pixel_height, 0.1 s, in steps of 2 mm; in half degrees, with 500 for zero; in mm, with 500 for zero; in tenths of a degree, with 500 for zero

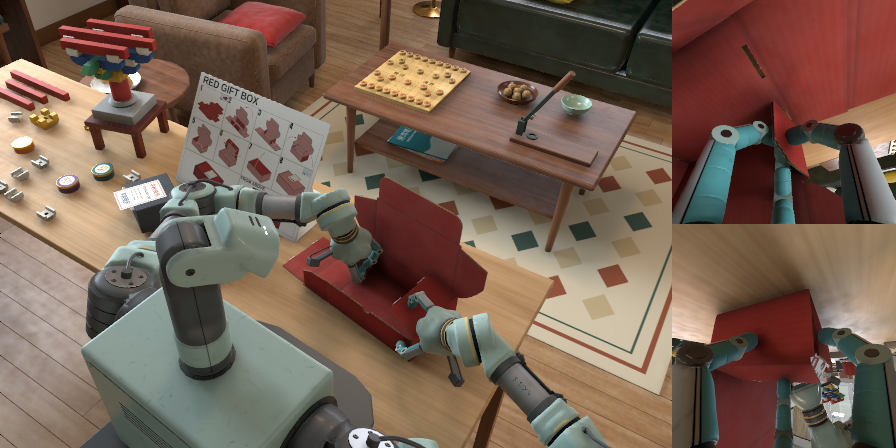R 166 990 800, -27 68 68, -93 -36 -1, 75, tips 0 -42 145, 44 26 147, -38 22 146. L 61 1029 998, 28 93 23, -78 8 62, 0, tips 0 10 131, 6 -5 132, -5 -5 132. Base. Camera 1806, 0 67 74, 100 0 0

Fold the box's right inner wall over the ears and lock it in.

R416326405483498492452t500519496i472484493m525486493 L362270383499500501511t500484489i480513479m520514479 B500500500
